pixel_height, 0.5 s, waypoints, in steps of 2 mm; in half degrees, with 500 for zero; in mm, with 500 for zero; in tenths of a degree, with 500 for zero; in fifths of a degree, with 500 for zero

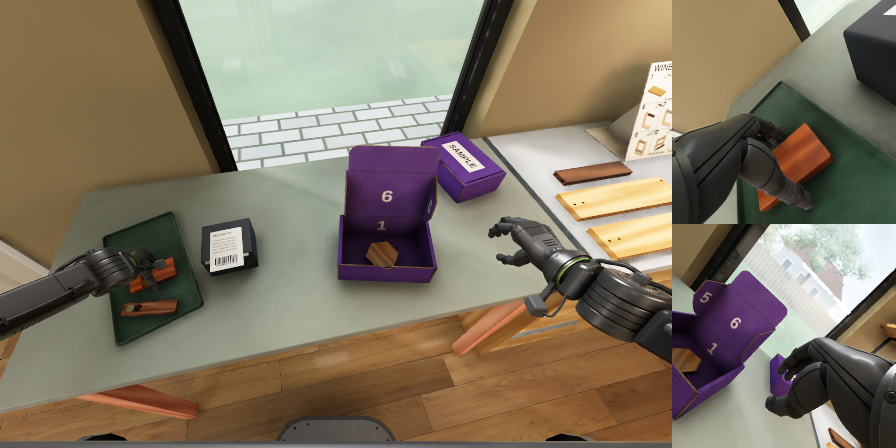R 309 457 305, -10 88 46, -18 -47 87, 31, tips 13 18 105, 17 61 105, 4 61 105, -10 61 102, -23 63 91. L -452 640 343, 0 100 0, 46 0 -89, 74, tips 13 3 105, 18 -84 106, 3 -83 105, -11 -84 102, -24 -84 88. Base. Head 0 52. Camera 1520, 0 79 61, 100 0 0

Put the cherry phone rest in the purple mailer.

R498244531500500500501t500500500i500500500m500500500r500500500l500500500 L153272440500500500491t500496500i500505500m500507500r500507500l500506503 B500500500
